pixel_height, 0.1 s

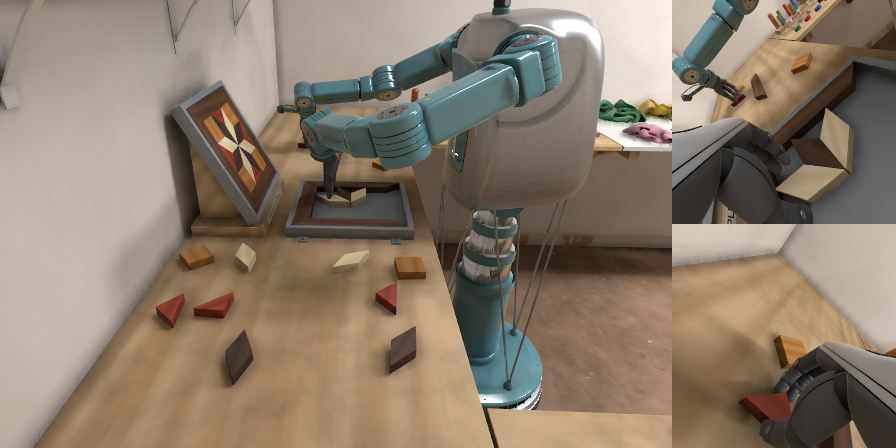R -107 497 1611, 0 100 0, 17 0 99, 33, tips 15 24 124, 21 71 125, 4 72 125. L -17 460 1076, 0 100 1, -2 1 -100, 51, tips 15 -14 125, 21 -79 125, 4 -80 126. Base. Camera 519, 0 47 88, 100 0 0

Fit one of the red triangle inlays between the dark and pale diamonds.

R307141023500500500481t501513497i499491498m500495499 L326189070500487500502t500501500i500499500m500499500 B500500500
